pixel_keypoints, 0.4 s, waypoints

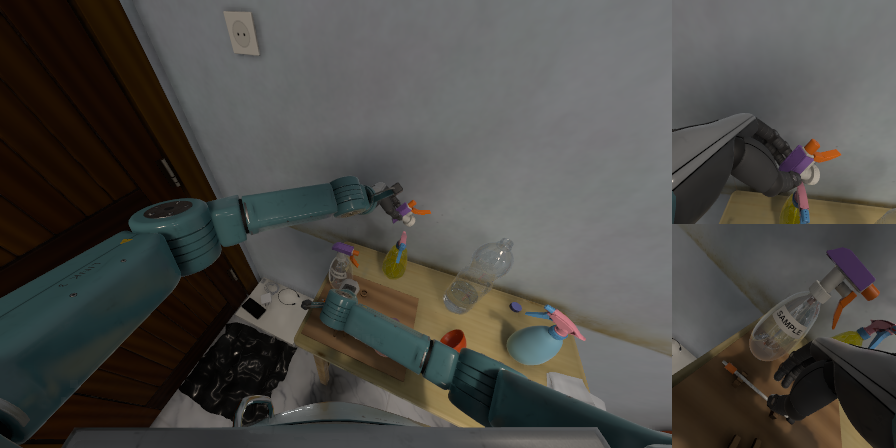R 33 248 703, 0 70 72, 39 -66 64, 20, tips 15 29 124, 24 64 125, 7 64 125. L 165 -35 605, 69 50 51, 0 71 -70, 17, tips 15 -27 125, 22 -59 125, 5 -60 126. Base. Head 0 46. Camera 743, 0 -70 -72

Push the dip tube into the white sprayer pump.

R510596533507629534511616524t500500500i500500500m500500500 L533440499561483508559476491t503478494i499512496m500507497 B500500500
